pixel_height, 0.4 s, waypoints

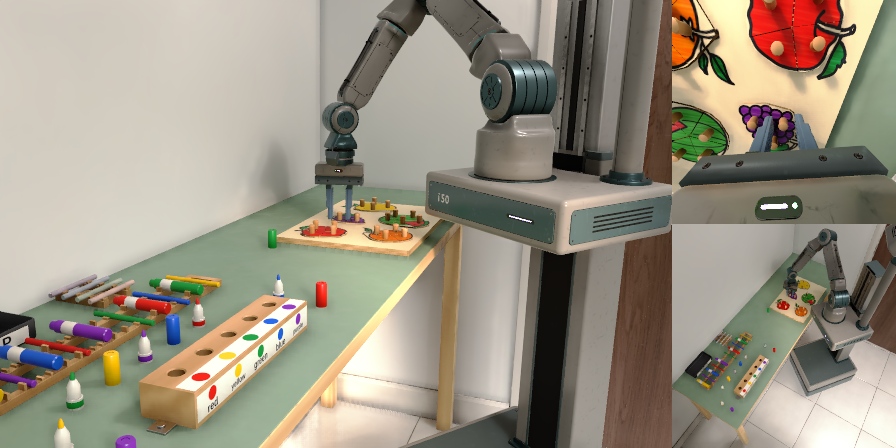R 9 338 1482, 0 100 0, -99 0 11, 30. Base. Camera 369, 0 24 97, 100 -1 0

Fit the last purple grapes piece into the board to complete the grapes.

R339197068500500500500
